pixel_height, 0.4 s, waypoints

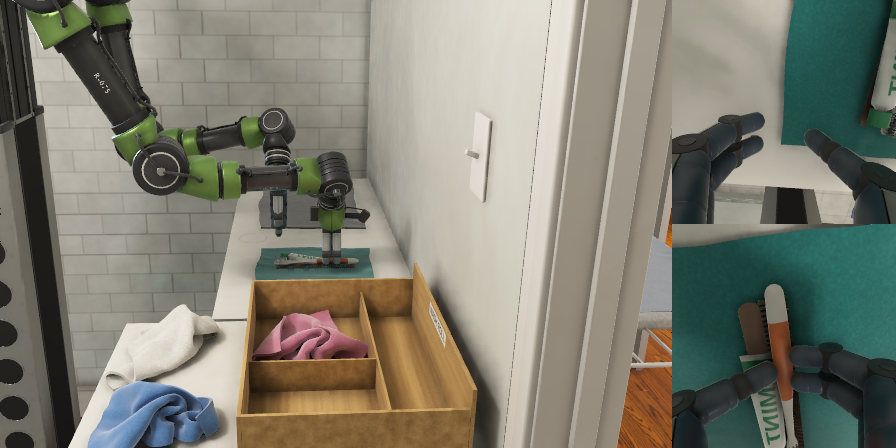R -4 586 1443, 0 100 1, 3 1 -100, 8, tips 0 -13 128, 12 12 130, -12 12 130. L -130 539 1560, 0 100 0, 7 0 -100, 35, tips 0 27 146, 12 -25 147, -12 -25 147. Base. Camera 602, 0 32 95, 100 -1 0

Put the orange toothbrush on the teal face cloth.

R330264011499501500492t500503499i500498499m500498499 L278225062500500500499t500500500i500501500m500500500 B500500500
